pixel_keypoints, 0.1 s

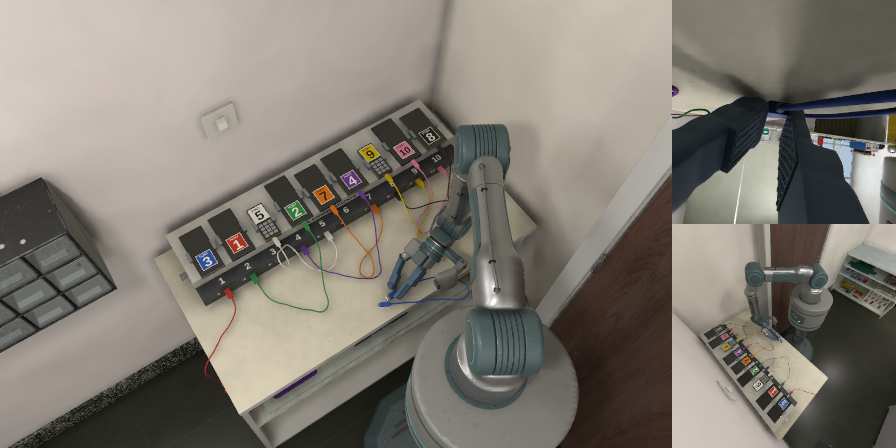R 167 188 1697, -61 78 13, 65 59 -48, 14. Base. Camera 2403, -3 -48 -88

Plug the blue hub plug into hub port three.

R587552500558599498563606502 B500500500
